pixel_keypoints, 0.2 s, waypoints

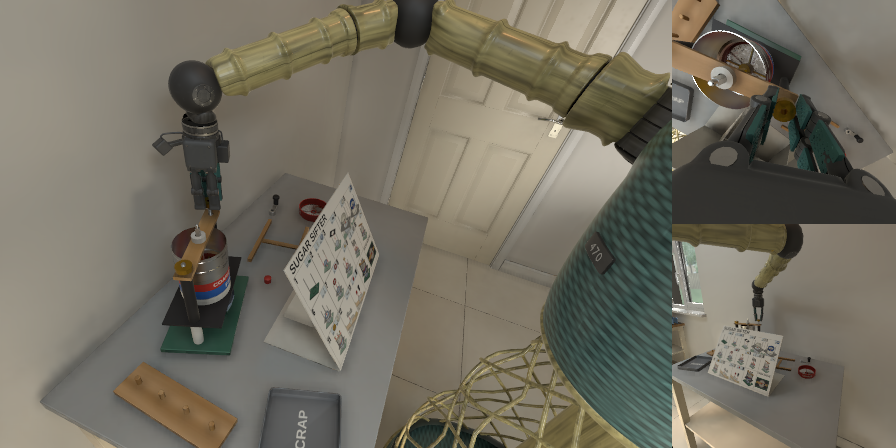R -277 -58 721, -14 78 61, -14 -62 77, 25. Base. Camera 720, 14 -78 -61

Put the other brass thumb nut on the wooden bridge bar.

R367387505372469510374455499 B500500500
